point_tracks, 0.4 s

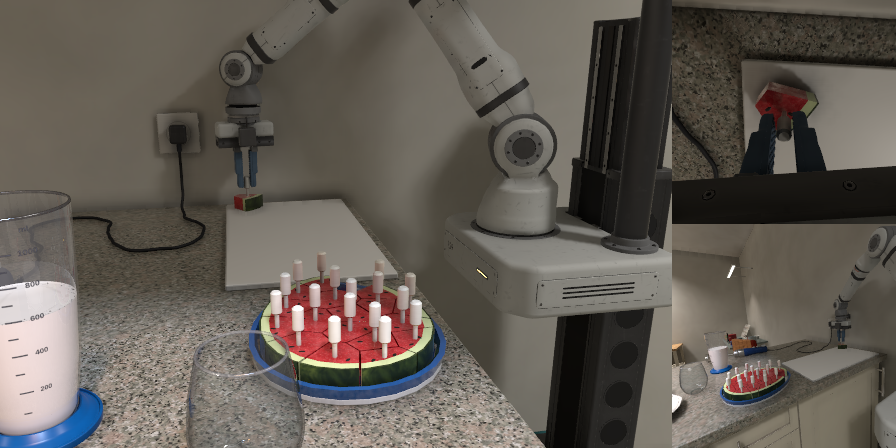R -184 -89 1230, 1 96 28, 95 -9 29, 14. Camera 323, -1 -96 -28
0: (242.8, 121.2, 1.197)
1: (237.3, 180.5, 1.225)
2: (254.0, 179.4, 1.235)

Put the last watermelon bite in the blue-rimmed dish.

0: (243.1, 114.6, 1.192)
1: (238.8, 174.2, 1.220)
2: (252.8, 173.3, 1.229)
